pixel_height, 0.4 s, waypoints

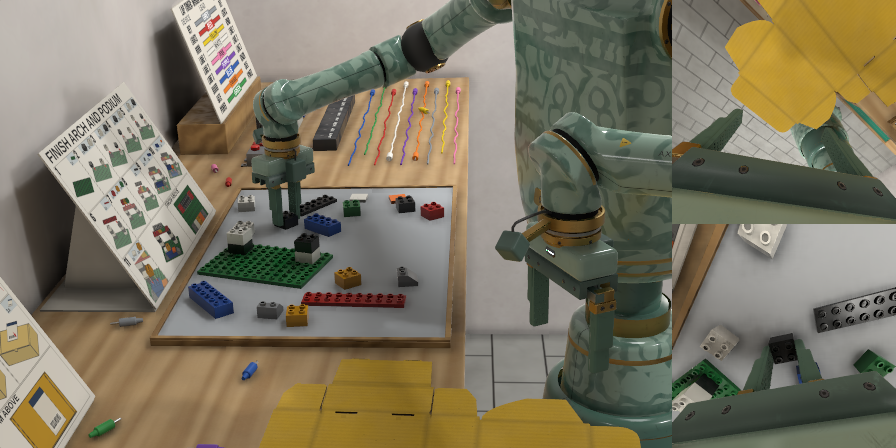R -131 705 1803, -2 100 -1, 72 2 70, 31. L 224 568 1040, 0 100 0, -35 0 94, 110. Base. Camera 736, -2 37 93, 100 6 0

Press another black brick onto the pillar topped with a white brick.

R282211039501500500469 L566335168500499500500 B500500500
